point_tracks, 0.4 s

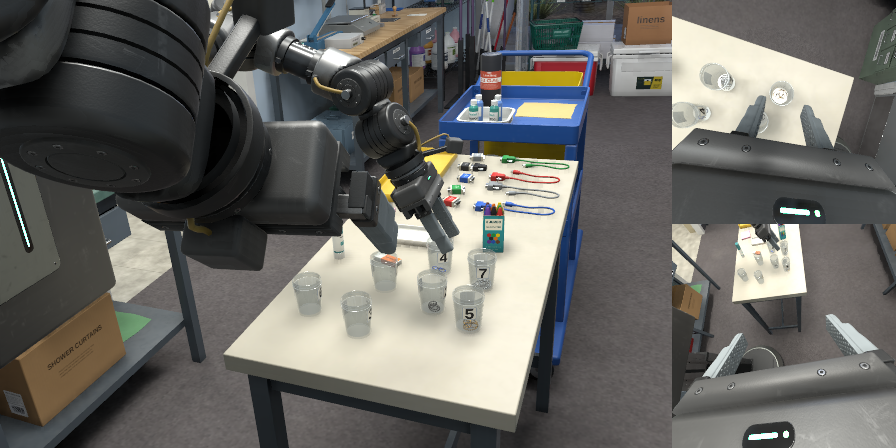R -26 5 427, 29 29 91, 95 3 -31, 110. L 187 22 1070, 53 83 21, -33 42 -85, 50. Camera 655, -8 -91 -42
0: (213.1, 162.2, 0.318)
1: (209.7, 227.7, 0.447)
2: (391.5, 233.4, 0.407)
10: (411.1, 176.1, 1.045)
11: (443.2, 245.8, 1.041)
12: (450.7, 227.5, 1.099)

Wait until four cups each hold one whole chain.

0: (213.3, 162.1, 0.318)
1: (210.1, 227.6, 0.448)
2: (391.8, 233.4, 0.407)
10: (396.5, 157.8, 1.041)
11: (430.2, 227.0, 1.035)
12: (438.3, 209.8, 1.094)
